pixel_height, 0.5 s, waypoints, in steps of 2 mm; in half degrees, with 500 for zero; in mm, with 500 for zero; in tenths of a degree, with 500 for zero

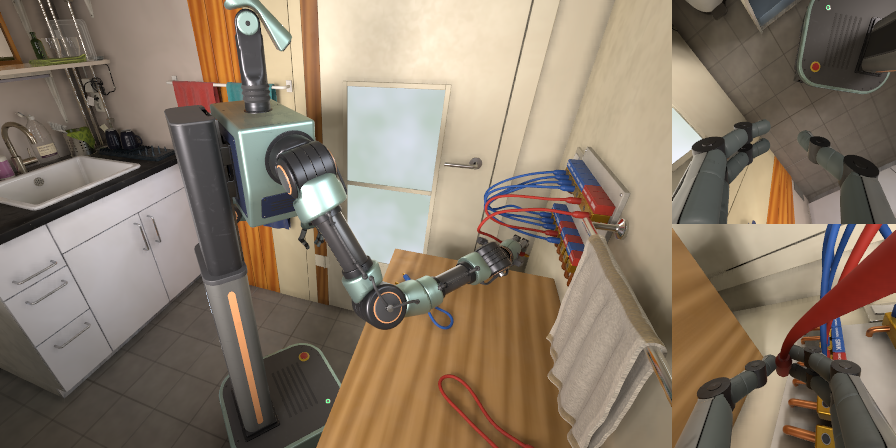R 529 590 826, 67 36 65, 35 -92 16, 9, tips 0 -15 144, 12 10 146, -12 12 146. L -113 793 1184, 0 100 0, -83 0 -56, 29, tips 0 24 146, 12 -23 147, -12 -23 146. Base. Camera 1523, -1 51 86, 100 2 0

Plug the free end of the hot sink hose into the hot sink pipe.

R534244482467502465491t500523489i500482491m500481491 L311243365500500500499t500500500i500500500m500500500 B500500500
